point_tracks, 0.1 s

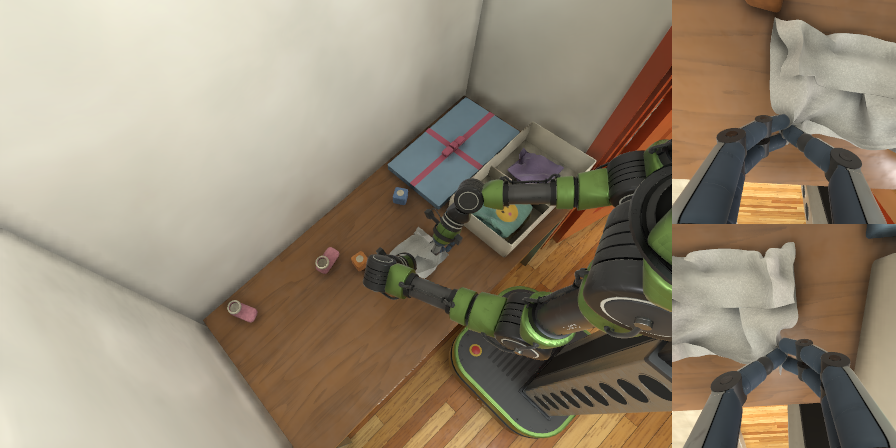R 324 70 1232, 15 43 89, 73 -65 19, 0, tips 0 -6 145, 12 3 146, -12 4 146. L 193 171 1206, 15 43 89, 76 -63 18, 0, tips 0 8 143, 12 -3 145, -12 -4 144. Base. Camera 1257, -15 -43 -89
0: (446.6, 229.6, 1.125)
1: (440.5, 248.3, 1.230)
2: (445.0, 243.9, 1.234)
3: (0.000, -0.006, 0.145)
4: (0.012, 0.003, 0.146)
5: (-0.012, 0.004, 0.146)
10: (400.3, 267.3, 1.099)
11: (403.1, 278.7, 1.207)
12: (398.1, 283.2, 1.204)
13: (0.000, 0.008, 0.143)
14: (0.012, -0.003, 0.145)
15: (-0.012, -0.004, 0.144)
base: (0.000, 0.000, 0.000)

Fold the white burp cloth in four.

0: (447.0, 227.1, 1.111)
1: (440.8, 246.3, 1.216)
2: (445.5, 241.9, 1.220)
3: (0.000, 0.016, 0.132)
4: (0.012, -0.014, 0.137)
5: (-0.012, -0.013, 0.137)
10: (399.9, 265.2, 1.085)
11: (402.8, 276.9, 1.194)
12: (397.8, 281.4, 1.190)
13: (0.000, -0.010, 0.133)
14: (0.012, 0.012, 0.138)
15: (-0.012, 0.008, 0.138)
